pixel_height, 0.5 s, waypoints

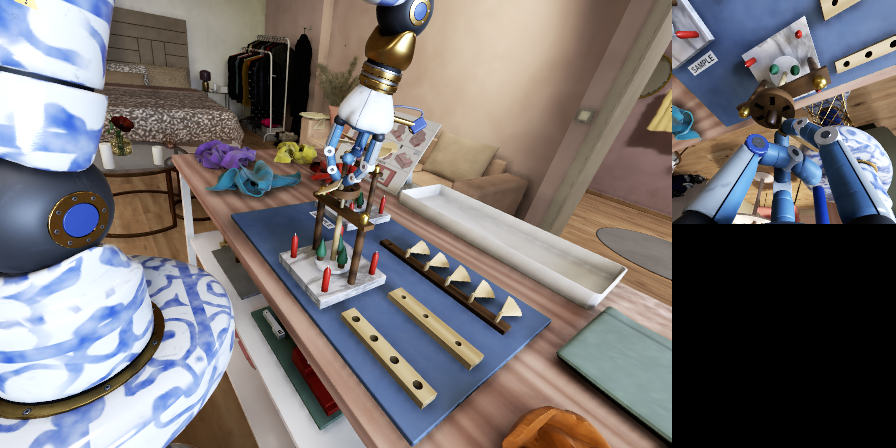R 41 173 509, -16 98 8, -35 2 -94, 14, tips 0 27 99, 5 3 146, -11 3 148. Base. Camera 408, 7 47 88, 99 -14 0

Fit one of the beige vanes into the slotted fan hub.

R343181224508500497486t500500499i501500500m511498495
